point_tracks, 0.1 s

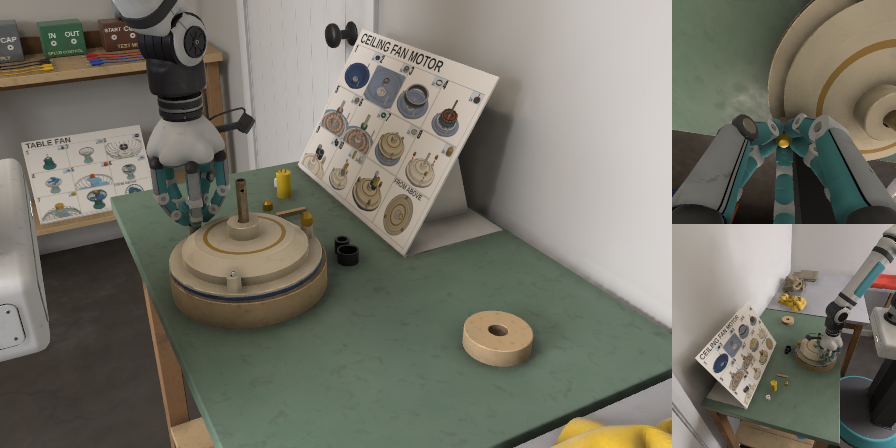R -209 -16 954, 1 89 46, -29 44 -85, 13, tips 0 -14 147, 14 -5 146, 8 12 147, -8 12 147, -14 -4 146. Base. Camera 511, -1 -89 -46
0: (183.6, 134.4, 0.899)
1: (198.3, 207.1, 0.968)
2: (187.6, 216.7, 0.940)
3: (0.000, -0.014, 0.147)
4: (0.014, -0.005, 0.146)
5: (0.008, 0.012, 0.147)
6: (-0.008, 0.012, 0.147)
7: (-0.014, -0.004, 0.146)
base: (0.000, 0.000, 0.000)

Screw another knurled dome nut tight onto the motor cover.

0: (183.6, 131.5, 0.898)
1: (197.1, 204.4, 0.967)
2: (188.7, 214.3, 0.938)
3: (0.000, -0.015, 0.147)
4: (0.015, -0.005, 0.146)
6: (-0.008, 0.013, 0.147)
7: (-0.015, -0.004, 0.146)
